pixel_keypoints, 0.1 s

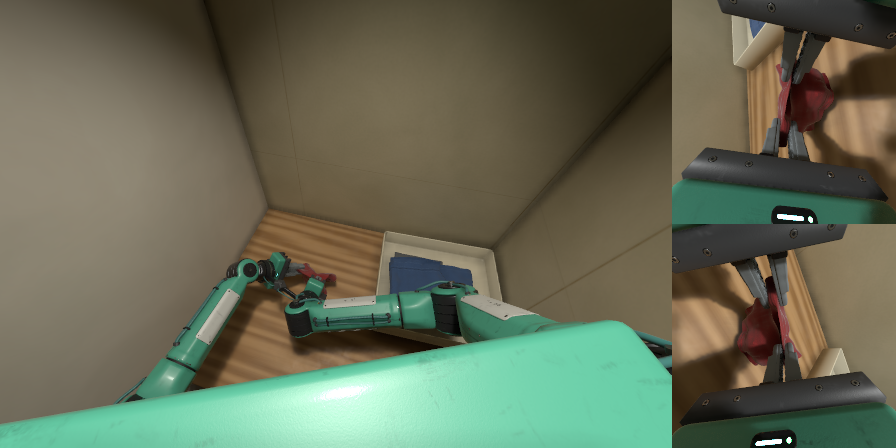R -62 192 847, 14 -23 96, 39 -88 -27, 4. L -126 156 875, 67 8 74, -40 88 27, 12. Base. Head -9 52. Camera 905, 0 -62 -79

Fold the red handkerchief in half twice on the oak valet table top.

R475615507482586501483581503 L434576500463571499465564500 B500500500 E501501
